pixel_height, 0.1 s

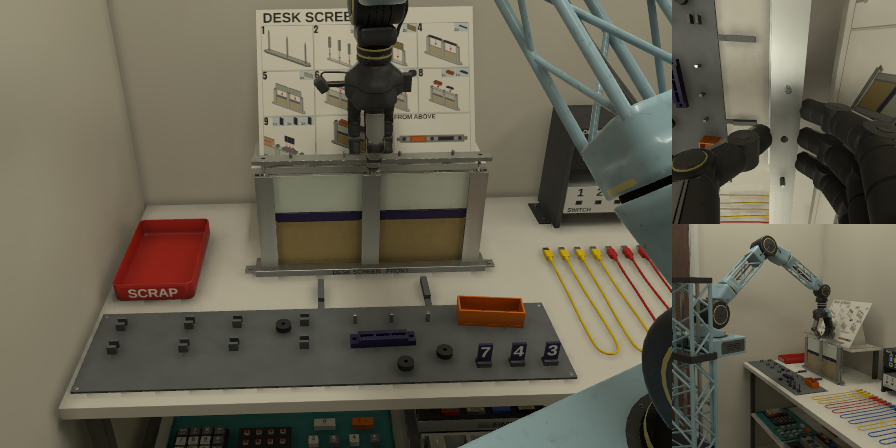R 61 512 1100, 0 100 5, -3 -5 100, 22, tips 0 -23 175, 30 22 178, 0 22 178, -30 22 178. Base. Camera 761, -1 52 86, 100 1 0

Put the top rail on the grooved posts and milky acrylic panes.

R371154246501501500485t500522491i500488496m500488496r500489496 B500500500
